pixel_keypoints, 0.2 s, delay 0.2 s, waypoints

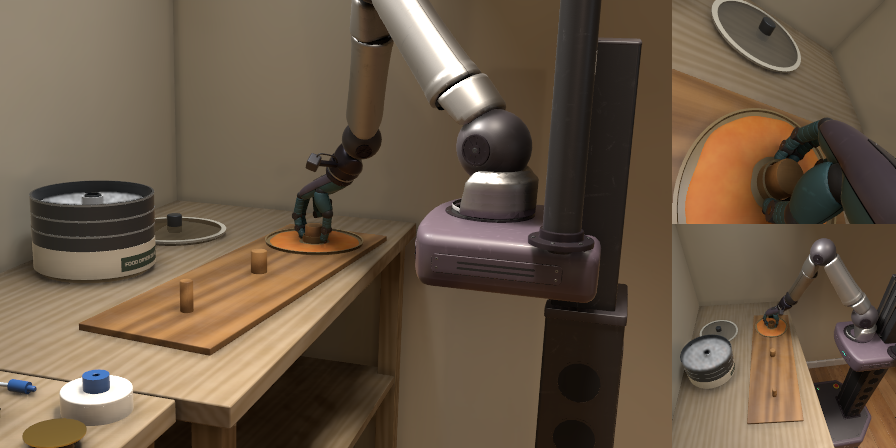R -46 20 1837, -2 97 24, -70 -18 69, 40, tips 15 18 124, 24 72 125, 6 73 125, -10 40 61, -21 40 55. Base. Camera 1344, 2 -97 -24

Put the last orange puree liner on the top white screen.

R478411497485500500470494495t501521495i499489498m500489497r500501496l500501497 B499500500
